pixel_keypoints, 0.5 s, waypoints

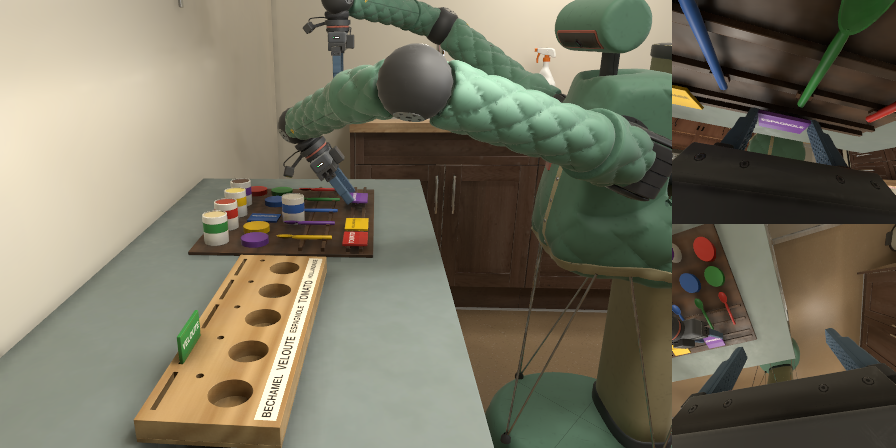R 7 -410 1557, 2 94 34, 7 -34 94, 110. L 31 -74 1366, 60 77 23, 7 -33 94, 69. Base. Camera 429, -1 -94 -34

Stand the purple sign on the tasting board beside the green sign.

R501212499 L477380352491453364488469363
